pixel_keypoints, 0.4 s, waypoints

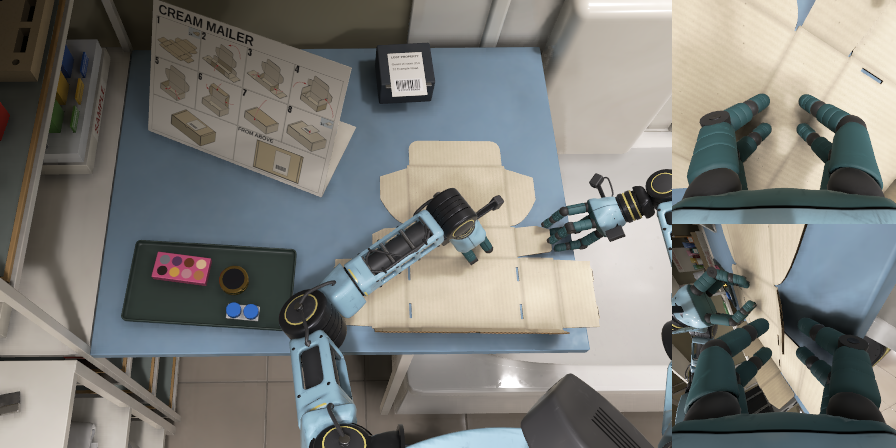R 442 22 1378, -84 38 40, 53 35 77, 29, tips 19 -23 131, 19 22 131, -19 22 131, -19 -22 131. L 272 30 1386, 33 22 92, 49 80 -36, 29, tips 18 23 131, 19 -23 131, -19 -22 131, -19 23 131. Base. Camera 2159, 0 -41 -91

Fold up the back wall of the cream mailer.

R773481502712510504718520500t500504500i500495500m500495500r500504500 L622506509637537509625512507t500500500i500500500m500505500r500503503 B500500500
